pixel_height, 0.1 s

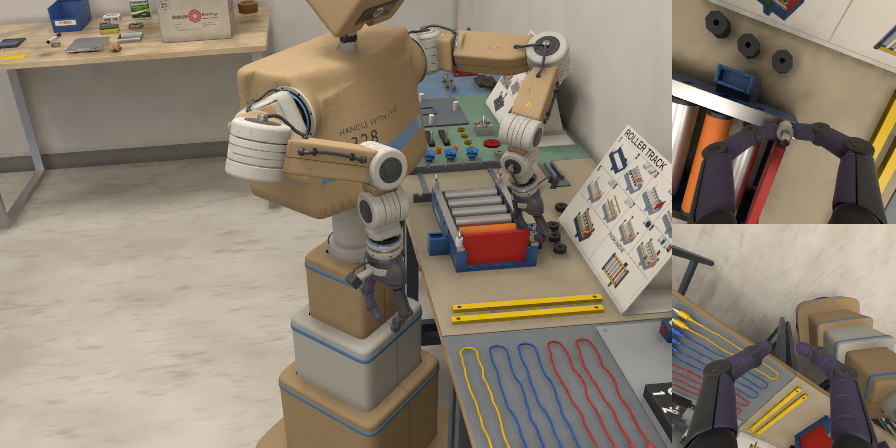R 47 810 1041, 0 100 0, -65 0 76, 27, tips 0 -22 146, 0 21 147. L 426 923 1479, 24 96 12, 43 1 -90, 11, tips 0 15 130, 0 -12 131. Base. Camera 995, -3 50 86, 100 5 0

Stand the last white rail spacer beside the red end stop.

R385319185500500500501t500500500 L533237072500500500506t500504500i500496500 B500500500
